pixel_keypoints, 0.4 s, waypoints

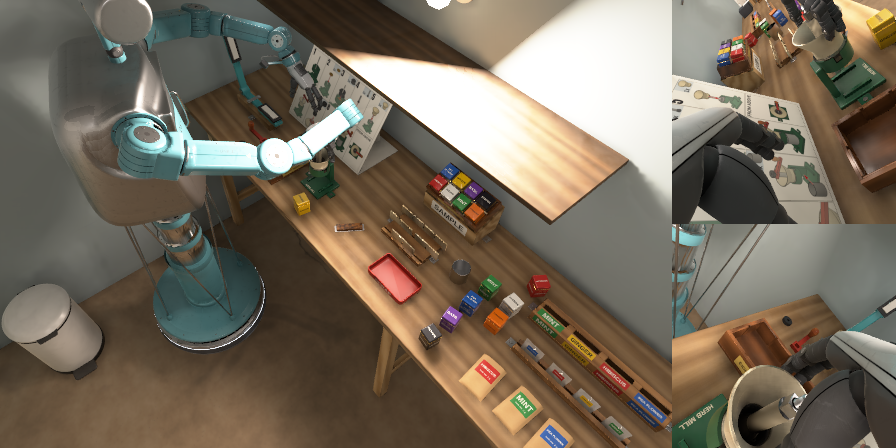R -55 -228 1547, 2 60 80, -81 -46 36, 89, tips 15 -6 124, 24 100 125, 7 96 125. L -111 -430 1699, 1 59 81, -77 -51 38, 96, tips 15 12 123, 21 -106 124, 4 -106 125. Base. Camera 2069, -1 -59 -81

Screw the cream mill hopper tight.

R480350500492403500473381500t500521502i499489502m499491500 B500500500
